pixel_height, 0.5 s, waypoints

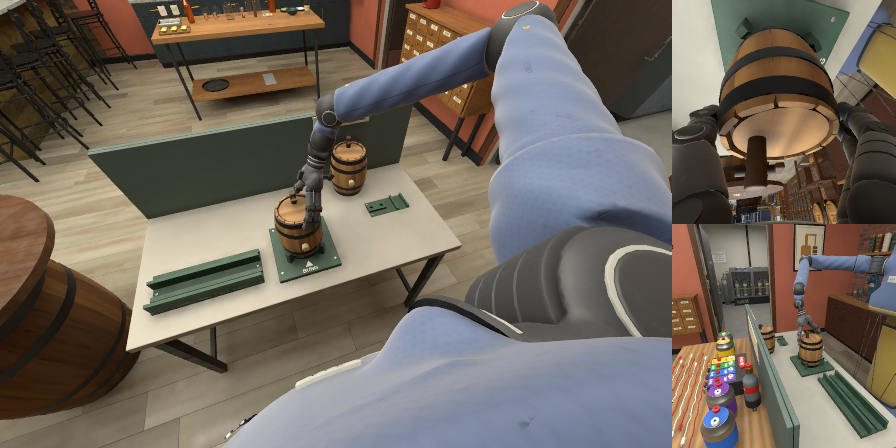R -125 673 591, -32 89 -32, 45 -15 -88, 151, tips 0 -94 176, 15 77 179, -15 82 178. Base. Camera 892, 0 79 62, 100 0 0

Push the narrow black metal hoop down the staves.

R301210218501500500485t500520507i500489502m500484503 B500500500
